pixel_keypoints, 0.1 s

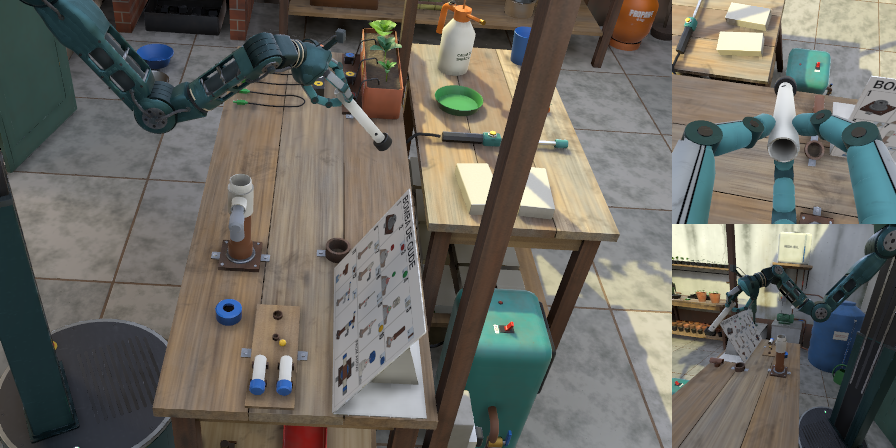R 16 -288 1647, 63 51 59, -26 85 -46, 18, tips 0 -17 151, 15 9 150, -15 8 150. Base. Camera 1253, 7 -76 -65

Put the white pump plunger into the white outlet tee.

R470257497506301495503313499t500521487i473485481m527485480 B449501474
